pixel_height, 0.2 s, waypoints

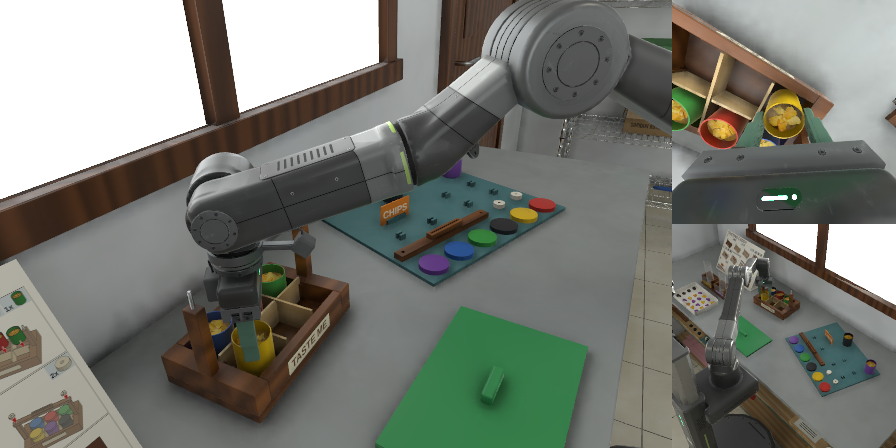R -141 440 491, 0 100 0, 12 0 -99, 55. Base. Camera 526, -3 48 88, 100 5 0

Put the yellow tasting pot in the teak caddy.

R252339079501501501497 B500500500
